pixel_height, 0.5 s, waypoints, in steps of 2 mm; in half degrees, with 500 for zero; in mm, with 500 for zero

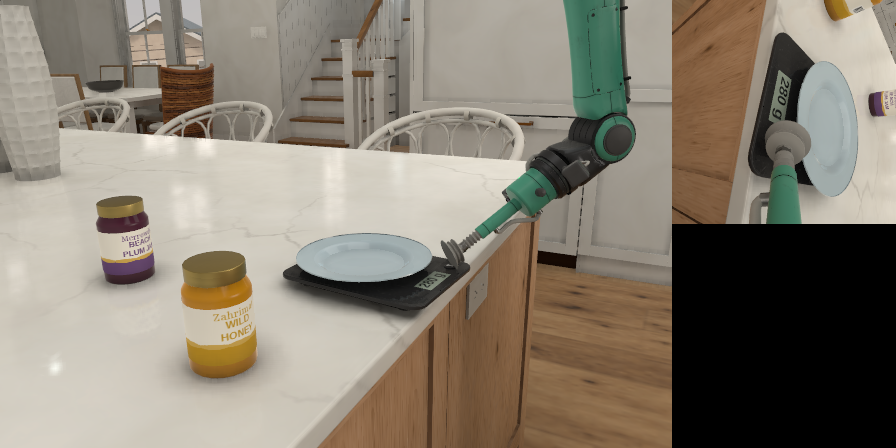R 139 298 758, -80 58 -17, -60 -79 14, 40. Camera 1247, -1 30 95, 100 3 0

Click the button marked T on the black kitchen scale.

R443266470500499500500
